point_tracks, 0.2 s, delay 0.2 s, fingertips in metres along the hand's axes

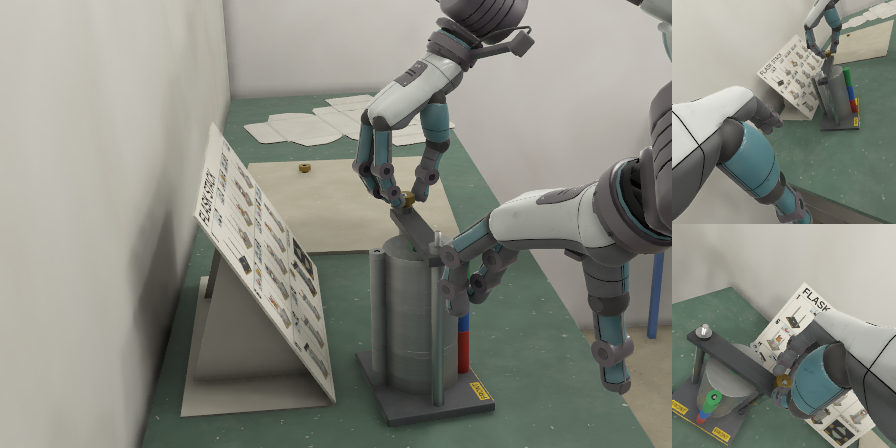R 88 -43 1146, 4 93 35, -95 15 -28, 14, tips 22 41 152, 34 75 155, 8 76 154. L 168 87 751, 0 83 56, 70 40 -60, 119, tips 22 14 152, 30 -130 154, 6 -130 154. Base. Camera 620, -4 -93 -36
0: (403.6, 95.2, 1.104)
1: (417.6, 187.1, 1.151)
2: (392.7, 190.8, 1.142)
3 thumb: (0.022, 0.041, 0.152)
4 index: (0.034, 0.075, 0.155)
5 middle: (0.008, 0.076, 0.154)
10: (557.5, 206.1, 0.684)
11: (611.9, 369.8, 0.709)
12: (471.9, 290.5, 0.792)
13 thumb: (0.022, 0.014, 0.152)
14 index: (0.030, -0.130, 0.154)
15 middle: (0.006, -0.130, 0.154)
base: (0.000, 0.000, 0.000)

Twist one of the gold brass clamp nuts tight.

0: (403.5, 95.1, 1.101)
1: (413.0, 189.5, 1.140)
2: (397.9, 187.9, 1.148)
3 thumb: (0.023, 0.070, 0.141)
4 index: (0.031, 0.058, 0.148)
5 middle: (0.008, 0.060, 0.147)
10: (559.3, 206.7, 0.683)
11: (613.4, 370.5, 0.709)
12: (473.2, 290.8, 0.792)
